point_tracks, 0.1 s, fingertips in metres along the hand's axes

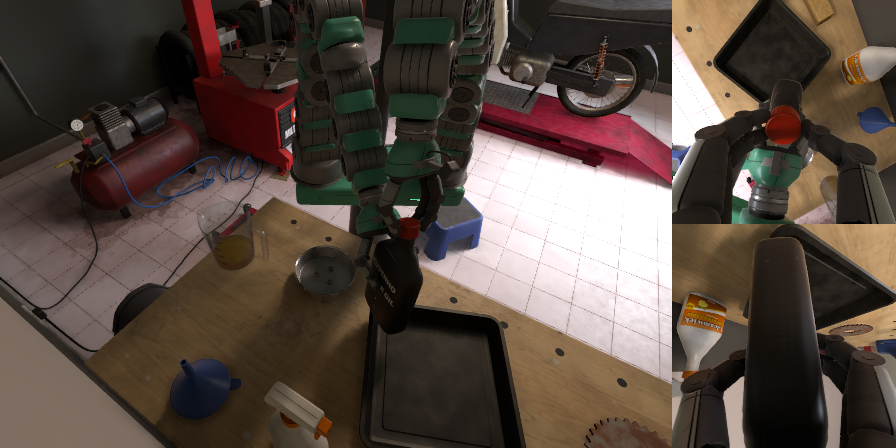R 108 106 691, 21 97 -9, 93 -17 32, 49, tips 0 -34 145, 12 33 146, -12 33 146. L 121 0 598, 3 87 49, -88 26 -41, 30, tips 0 24 145, 12 -22 146, -12 -22 146. Camera 740, 2 -69 -72
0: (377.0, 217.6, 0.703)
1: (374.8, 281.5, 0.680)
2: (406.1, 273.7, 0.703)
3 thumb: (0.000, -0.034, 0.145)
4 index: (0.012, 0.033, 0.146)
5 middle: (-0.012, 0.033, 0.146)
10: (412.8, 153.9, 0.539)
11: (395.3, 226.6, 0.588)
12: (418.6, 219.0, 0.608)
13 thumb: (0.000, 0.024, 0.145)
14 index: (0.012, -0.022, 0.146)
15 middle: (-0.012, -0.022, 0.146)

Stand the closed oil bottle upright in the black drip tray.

0: (376.9, 216.9, 0.702)
1: (378.3, 280.0, 0.682)
2: (402.9, 273.9, 0.699)
3 thumb: (0.000, -0.003, 0.134)
4 index: (0.012, 0.007, 0.139)
5 middle: (-0.012, 0.007, 0.139)
10: (414.0, 156.9, 0.540)
11: (398.8, 227.6, 0.593)
12: (415.2, 222.2, 0.608)
13 thumb: (0.000, -0.005, 0.133)
14 index: (0.012, 0.003, 0.135)
15 middle: (-0.012, 0.003, 0.136)
